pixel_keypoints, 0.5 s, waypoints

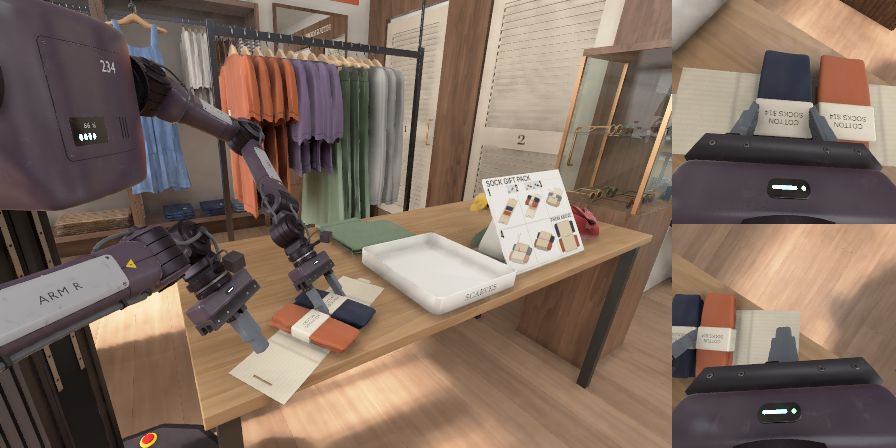R -130 204 550, 56 82 15, -38 41 -83, 0. L -6 191 774, 54 84 -4, -51 29 -81, 66. Base. Camera 465, 2 -94 -34

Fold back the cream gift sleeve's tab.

R384593514430667517422683510 L470552500485631493506602506 B500500500
